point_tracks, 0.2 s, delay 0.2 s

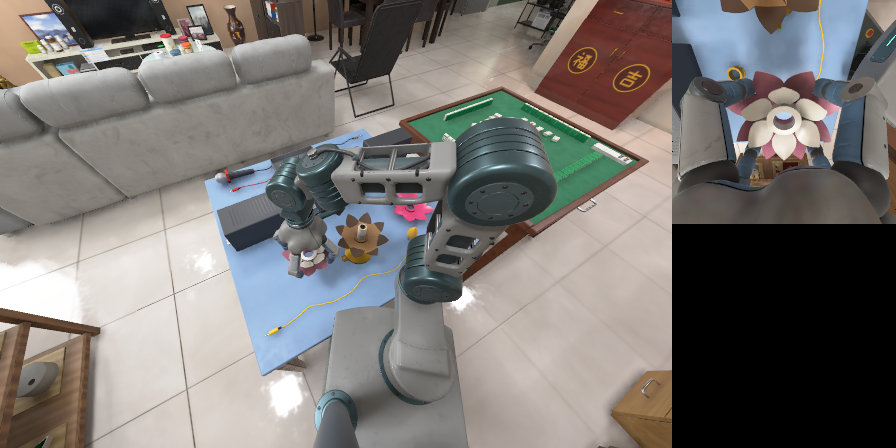R -75 77 604, 0 56 83, -29 79 -53, 101, tips 0 -60 157, 60 0 157, 0 60 157, -60 0 157. Base. Head 8 56. Camera 746, 0 -56 -83
0: (301.5, 227.6, 0.504)
1: (314.8, 233.3, 0.636)
2: (298.7, 272.1, 0.571)
3: (0.000, -0.060, 0.157)
4: (0.060, 0.000, 0.157)
5: (0.000, 0.060, 0.157)
6: (-0.060, 0.000, 0.157)
base: (0.000, 0.000, 0.000)
head: (0.138, 0.977)

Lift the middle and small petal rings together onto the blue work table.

0: (295.4, 250.9, 0.563)
1: (307.6, 253.9, 0.691)
2: (294.2, 286.3, 0.634)
3: (0.000, -0.050, 0.157)
4: (0.043, 0.000, 0.156)
5: (0.000, 0.043, 0.156)
6: (-0.042, 0.000, 0.155)
base: (0.000, 0.000, -0.001)
head: (0.136, 0.975)
